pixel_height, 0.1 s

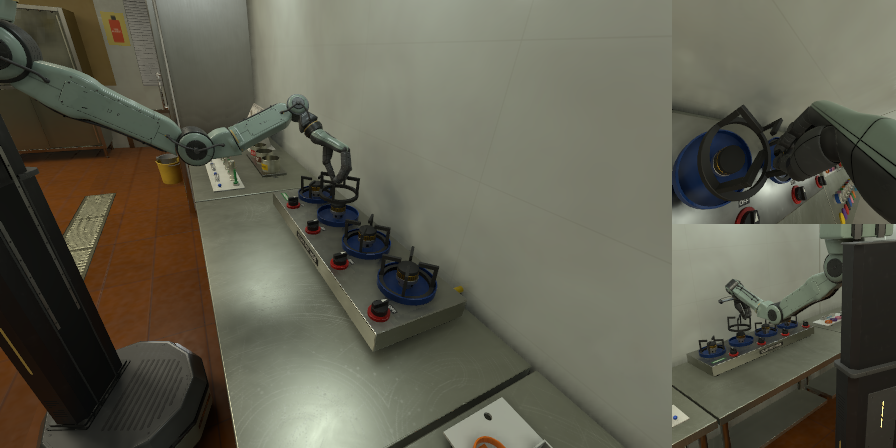R 19 360 975, 7 96 -28, 97 -13 -20, 1, tips 20 46 148, 28 66 151, 5 66 150, -16 60 145. Base. Camera 603, 2 48 88, 100 -4 0

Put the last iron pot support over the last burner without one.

R335184218501500500499t504545475i497468483m501488494r500499500 B500500500
